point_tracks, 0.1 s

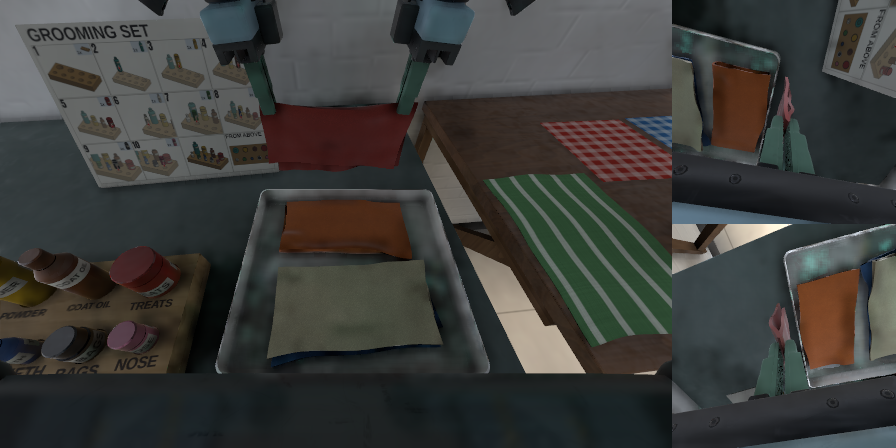R 108 -190 355, -10 58 81, 0 81 -58, 5. L -107 -190 356, 9 59 81, -1 -81 59, 5. Base. Head 0 54. Camera 386, 0 -58 -81
0: (439.1, -3.7, 0.258)
1: (402.0, 98.6, 0.362)
2: (404.8, 106.4, 0.348)
10: (232.6, -3.1, 0.259)
11: (268.6, 98.9, 0.363)
12: (266.0, 106.7, 0.349)
base: (0.000, 0.000, 0.000)
head: (0.000, 0.950)

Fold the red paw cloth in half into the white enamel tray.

0: (439.2, -3.7, 0.258)
1: (402.1, 98.6, 0.362)
2: (404.8, 106.3, 0.348)
10: (232.8, -3.1, 0.259)
11: (268.7, 99.0, 0.363)
12: (266.1, 106.6, 0.349)
